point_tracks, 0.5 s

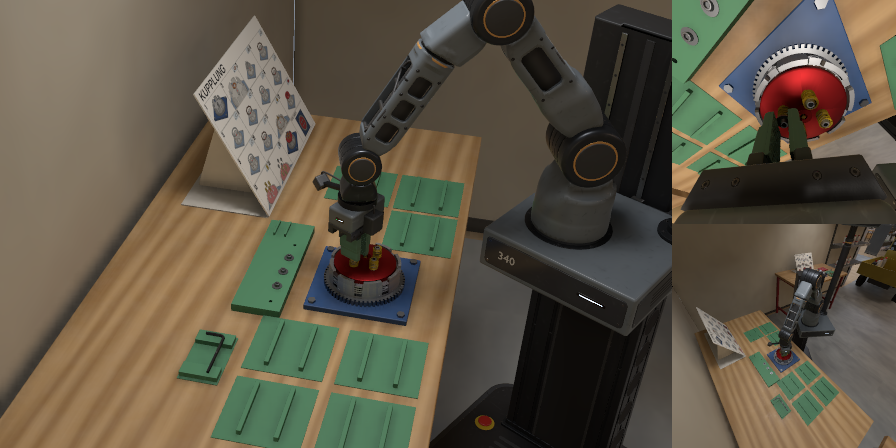R 34 45 1698, -3 83 56, 63 -42 65, 14. Base. Camera 1088, 4 -83 -56
0: (356.9, 192.0, 1.631)
1: (348.0, 251.9, 1.687)
2: (359.5, 243.8, 1.709)
base: (0.000, 0.000, 0.000)

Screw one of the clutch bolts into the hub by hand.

0: (356.4, 191.9, 1.631)
1: (357.3, 252.9, 1.686)
2: (350.1, 242.7, 1.711)
